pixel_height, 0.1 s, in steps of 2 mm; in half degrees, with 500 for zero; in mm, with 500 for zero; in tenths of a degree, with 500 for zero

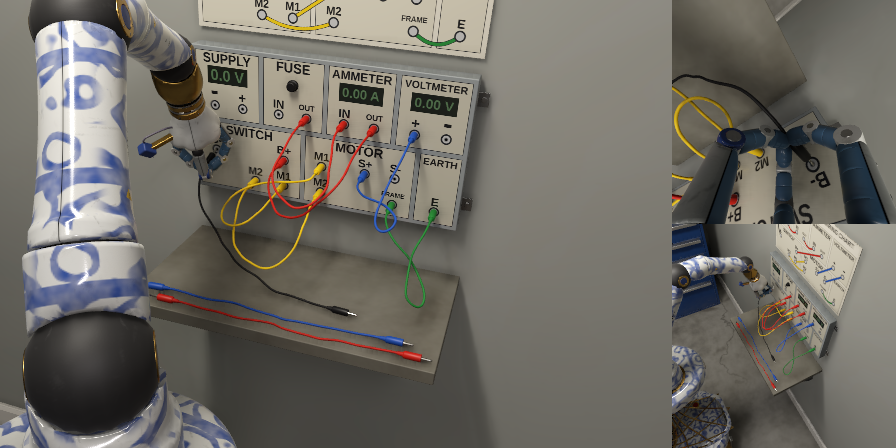R -208 471 1066, 12 91 40, -18 -37 91, 0, tips 0 -1 132, 9 6 132, -10 6 133. Base. Camera 1456, 2 47 88, 100 -5 0

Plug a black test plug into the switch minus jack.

R209170492t500503498i497498498m504498497 B500500500
